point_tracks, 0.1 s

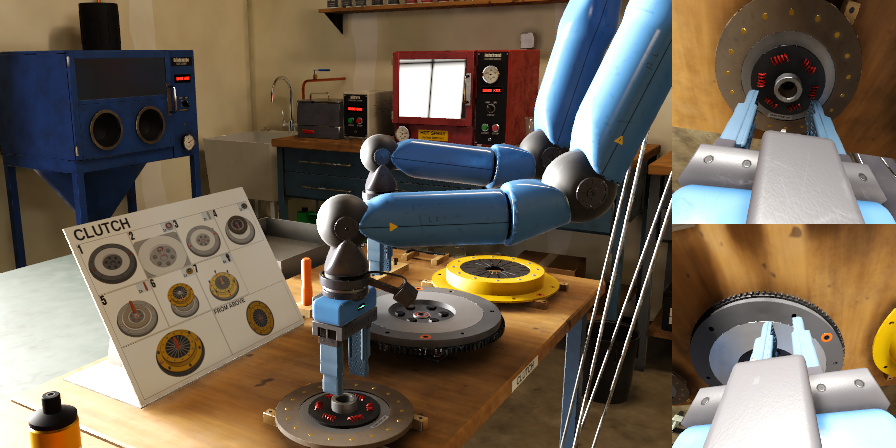R 88 84 1426, 2 97 22, 54 -20 82, 22. L 14 214 1019, 1 97 23, 54 -20 82, 58. Base. Camera 1343, -1 -97 -23
0: (379.2, 206.1, 1.399)
1: (374.1, 268.1, 1.409)
2: (384.4, 263.0, 1.443)
10: (344.4, 294.0, 0.991)
11: (359.3, 364.5, 1.051)
12: (330.2, 385.2, 0.987)
base: (0.000, 0.000, 0.000)

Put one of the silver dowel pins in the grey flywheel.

0: (363.2, 204.8, 1.444)
1: (358.2, 264.9, 1.454)
2: (368.5, 259.9, 1.488)
10: (344.9, 293.9, 0.991)
11: (359.7, 364.4, 1.051)
12: (330.7, 385.2, 0.987)
